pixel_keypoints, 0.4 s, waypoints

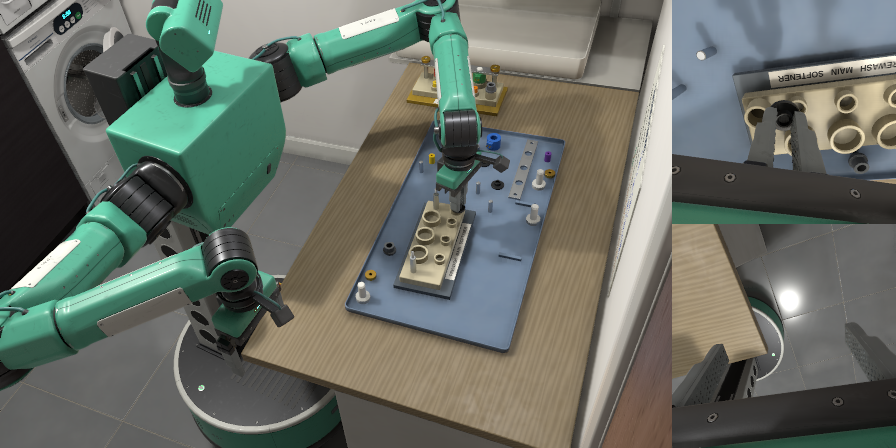R -129 193 1109, 11 68 72, -49 67 -56, 110. L 271 -48 1478, 12 68 72, -61 62 -49, 15. Base. Camera 1161, -12 -68 -72

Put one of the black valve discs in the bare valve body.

R407607500 L591445469590510473594499470 B500500500
